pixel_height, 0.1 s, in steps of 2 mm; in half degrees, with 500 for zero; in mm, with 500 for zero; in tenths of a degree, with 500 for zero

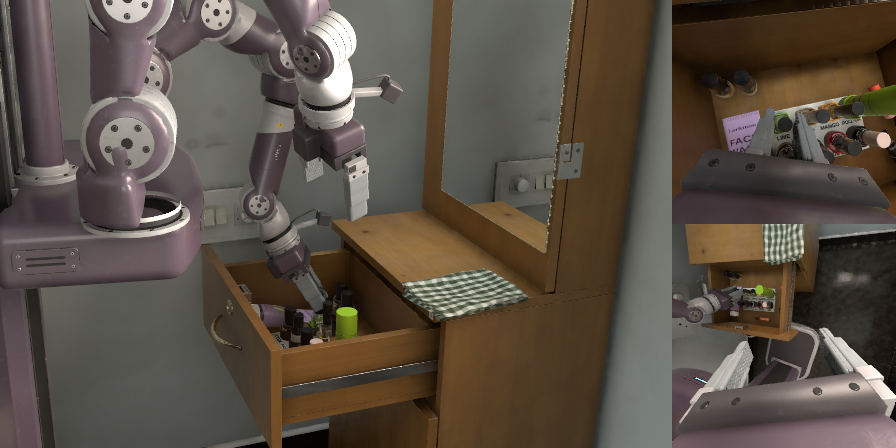R 4 356 1116, 8 92 39, 57 28 -77, 94. L -20 693 1491, 51 86 -1, 0 0 -100, 28. Base. Camera 1299, 1 34 94, 100 -2 0

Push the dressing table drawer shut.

R333189472500500500500 L318293309500500500500 B500500500
